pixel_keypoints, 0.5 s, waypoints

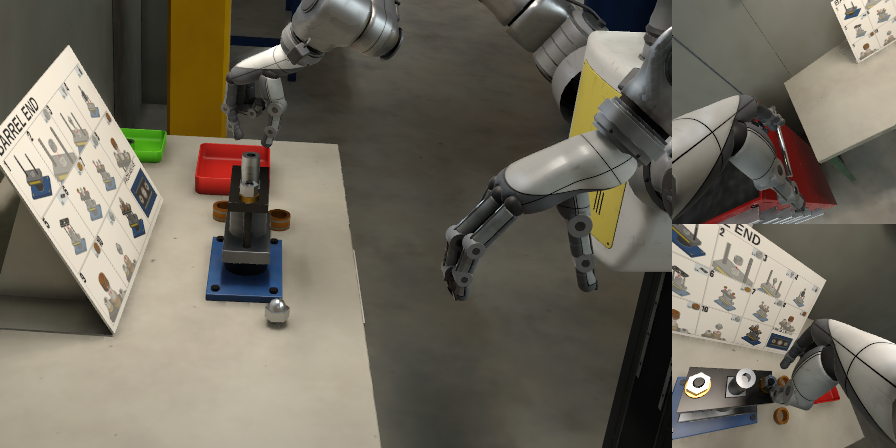R -123 -132 1478, -8 89 45, -89 -27 37, 17, tips 15 27 134, 17 74 135, 7 47 80, -11 44 72. L 168 46 911, -8 89 44, 99 1 15, 104, tips 9 10 133, 25 -112 135, 7 -113 135, -11 -113 131. Base. Camera 750, 8 -89 -44

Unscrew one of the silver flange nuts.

R418273508426392507404384507t501501500i500500500m500500500r500500500 L705392500747574500617574500 B500500500
